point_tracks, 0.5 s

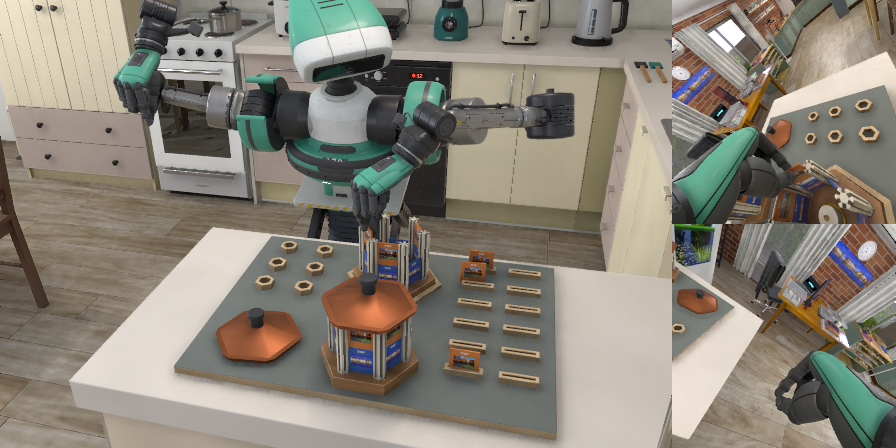R -389 -220 1356, 3 88 47, -38 44 -81, 0, tips 13 41 123, 19 51 125, 6 44 68, -10 41 60, -21 40 55. L 60 0 1202, -5 92 38, 94 -8 33, 0, tips 15 -40 125, 16 -54 126, 7 -44 66, -10 -42 58, -22 -41 53. Base. Camera 718, -3 -88 -47
0: (137.8, 59.7, 1.300)
1: (150.7, 115.9, 1.364)
2: (144.8, 118.9, 1.348)
3: (0.013, 0.041, 0.123)
4: (0.019, 0.051, 0.125)
5: (0.006, 0.044, 0.068)
6: (-0.010, 0.041, 0.060)
7: (-0.021, 0.040, 0.055)
10: (372.5, 160.5, 1.157)
11: (372.7, 222.5, 1.206)
12: (362.7, 223.5, 1.199)
13: (0.015, -0.040, 0.125)
14: (0.016, -0.054, 0.126)
15: (0.007, -0.044, 0.066)
16: (-0.010, -0.042, 0.058)
17: (-0.022, -0.041, 0.053)
base: (0.000, 0.000, 0.000)

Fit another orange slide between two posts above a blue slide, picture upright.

0: (137.9, 59.7, 1.300)
1: (150.7, 115.9, 1.364)
2: (144.8, 118.9, 1.348)
3: (0.014, 0.043, 0.122)
4: (0.019, 0.048, 0.124)
10: (372.8, 170.6, 1.166)
11: (372.9, 231.9, 1.214)
12: (363.0, 232.8, 1.208)
13: (0.015, -0.037, 0.124)
14: (0.016, -0.057, 0.126)
17: (-0.021, -0.041, 0.053)
